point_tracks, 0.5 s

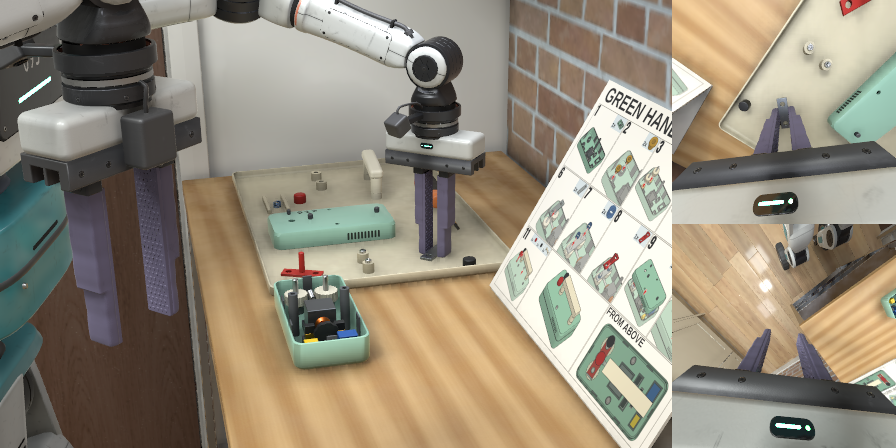R -151 66 787, 3 93 36, 57 -31 76, 49. L 139 30 1468, 4 93 36, -85 -16 50, 17. Base. Camera 574, -3 -93 -36
0: (116.2, 157.7, 0.744)
1: (99.4, 328.2, 0.761)
2: (165.4, 293.8, 0.813)
10: (433.9, 162.5, 1.425)
11: (422.4, 242.0, 1.477)
12: (446.0, 246.4, 1.459)
base: (0.000, 0.000, 0.000)

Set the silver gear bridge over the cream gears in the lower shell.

10: (426.1, 119.0, 1.391)
11: (420.5, 202.8, 1.440)
12: (433.3, 205.2, 1.429)
